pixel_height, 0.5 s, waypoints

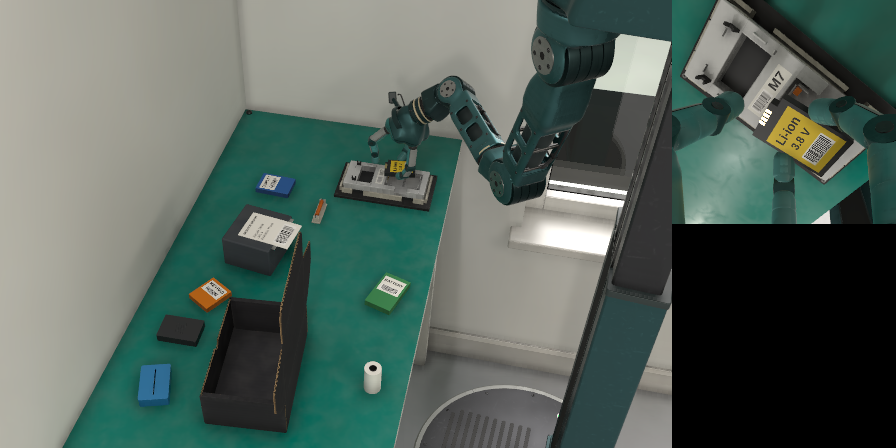R 129 1260 1557, -22 97 9, 97 23 -12, 54, tips 0 -43 153, 26 15 154, -29 16 154. Base. Camera 1340, 0 68 73, 100 0 0

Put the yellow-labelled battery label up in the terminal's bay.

R397163073492514503485t500500500i484490493m518490493 B500500500
